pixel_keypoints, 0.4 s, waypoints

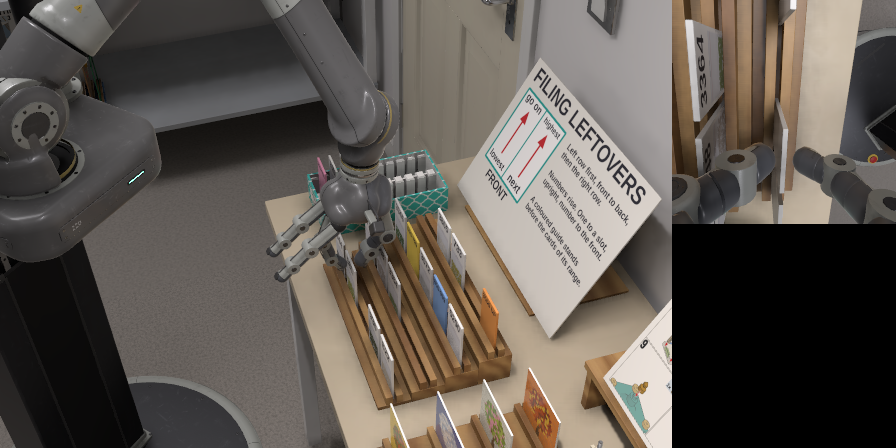R 25 55 1522, -5 76 64, -96 13 -24, 13, tips 0 -19 175, 30 125 157, 0 17 178, -30 125 157. Base. Camera 1946, -5 -74 -67

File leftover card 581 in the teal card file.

R518465501520547500507550502t500504500i500499501m500495500r500499501 B500500500
